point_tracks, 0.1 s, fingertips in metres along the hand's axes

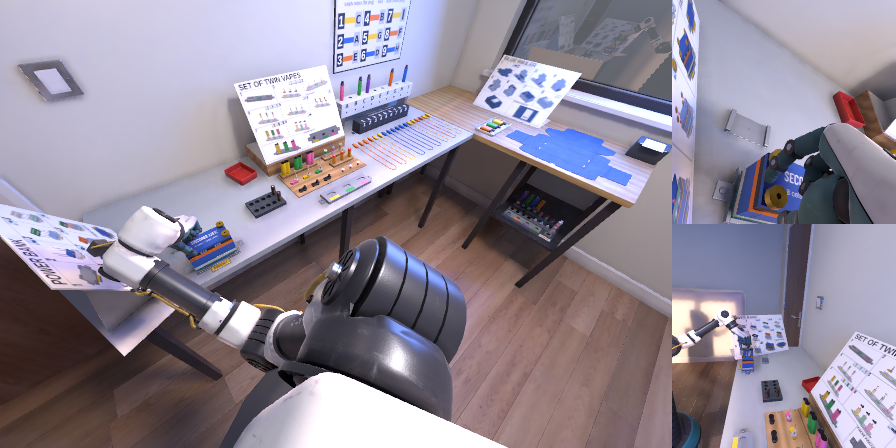R -400 67 655, -2 64 77, -41 -71 58, 6, tips 0 31 124, 30 61 126, 6 45 71, -10 42 63, -21 41 56. Base. Head -69 47. Camera 647, 3 -67 -74
0: (162.7, 218.6, 0.563)
1: (186.1, 251.8, 0.647)
2: (185.5, 244.3, 0.663)
3 thumb: (0.000, 0.031, 0.124)
4 index: (0.030, 0.061, 0.126)
5 middle: (0.006, 0.045, 0.071)
6 ring: (-0.010, 0.042, 0.063)
7 little: (-0.021, 0.041, 0.056)
base: (0.000, 0.000, 0.000)
head: (-1.201, 0.820)

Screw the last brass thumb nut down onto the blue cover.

0: (162.8, 218.6, 0.563)
1: (186.0, 250.9, 0.649)
2: (185.6, 245.2, 0.661)
3 thumb: (0.010, 0.045, 0.122)
4 index: (0.023, 0.047, 0.122)
5 middle: (0.006, 0.044, 0.070)
7 little: (-0.022, 0.041, 0.057)
